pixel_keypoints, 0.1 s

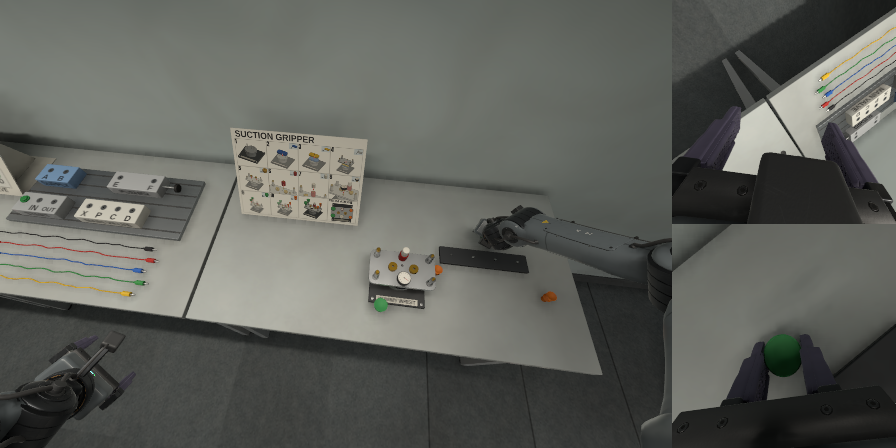R 502 29 908, 34 1 94, 80 53 -29, 36. L -454 274 541, -32 13 94, -64 -76 -12, 94. Base. Camera 849, 0 -49 -87

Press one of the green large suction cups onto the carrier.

R657514457643506461656517463 L236744500 B500500500
